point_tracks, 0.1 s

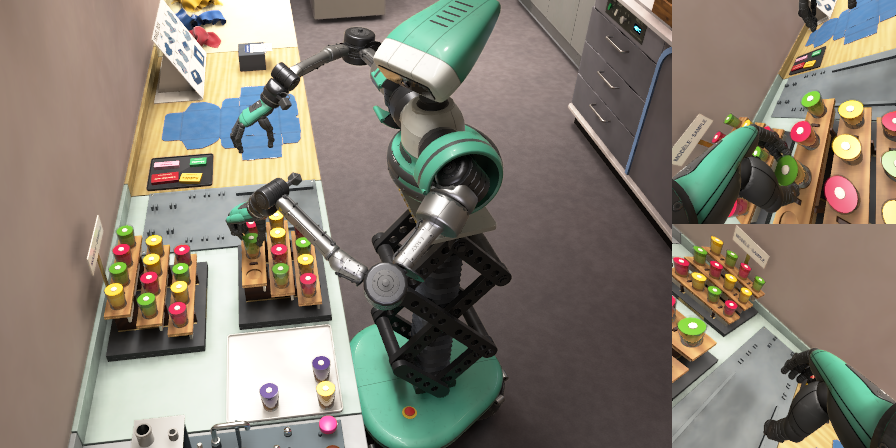R -230 -223 1936, 3 78 63, -98 15 -15, 69, tips 15 4 124, 21 89 126, 4 89 125, -13 89 122, -28 89 109. L -213 34 1712, 2 77 64, 79 38 -48, 37, tips 15 -20 124, 24 -72 126, 6 -72 125, -10 -42 56, -22 -42 51. Base. Camera 1297, -2 -77 -63
0: (249.8, 107.7, 1.860)
1: (269.8, 142.7, 1.942)
2: (238.6, 147.0, 1.929)
3: (0.015, 0.004, 0.124)
4: (0.021, 0.089, 0.126)
5: (0.004, 0.089, 0.125)
6: (-0.013, 0.089, 0.122)
7: (-0.028, 0.089, 0.109)
10: (245.3, 198.8, 1.635)
11: (258.7, 241.0, 1.698)
12: (242.1, 232.2, 1.725)
13: (0.015, -0.020, 0.124)
14: (0.024, -0.072, 0.126)
15: (0.006, -0.072, 0.125)
16: (-0.010, -0.042, 0.056)
17: (-0.022, -0.042, 0.051)
base: (0.000, 0.000, 0.000)

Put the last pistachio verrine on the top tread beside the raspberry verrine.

0: (249.9, 107.7, 1.860)
1: (269.8, 142.7, 1.942)
2: (238.6, 147.0, 1.929)
5: (0.004, 0.088, 0.125)
7: (-0.028, 0.091, 0.109)
10: (245.5, 200.1, 1.638)
11: (256.6, 241.0, 1.704)
12: (244.3, 234.5, 1.724)
13: (0.015, -0.032, 0.122)
14: (0.023, -0.065, 0.125)
15: (0.006, -0.066, 0.124)
17: (-0.021, -0.041, 0.052)
